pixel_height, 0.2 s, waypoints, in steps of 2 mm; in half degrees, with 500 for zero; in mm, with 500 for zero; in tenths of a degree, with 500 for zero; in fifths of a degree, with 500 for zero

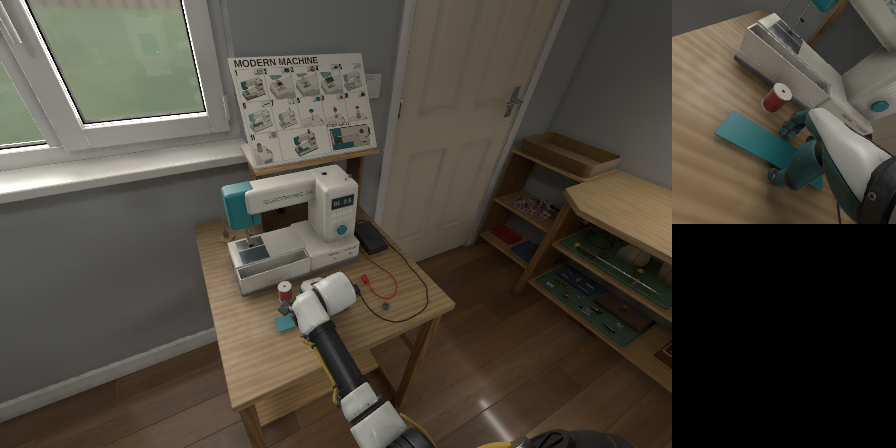R -40 680 501, -1 100 3, -38 -3 92, 56, tips 15 11 124, 24 82 125, 6 82 125, -10 40 66, -21 39 59. Base. Head -33 34. Camera 1415, 2 61 79, 100 -4 0

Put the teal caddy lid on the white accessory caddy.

R311310367500500500499t501503500i500498500m500498500r500500500l501500499 B500500500 E501500
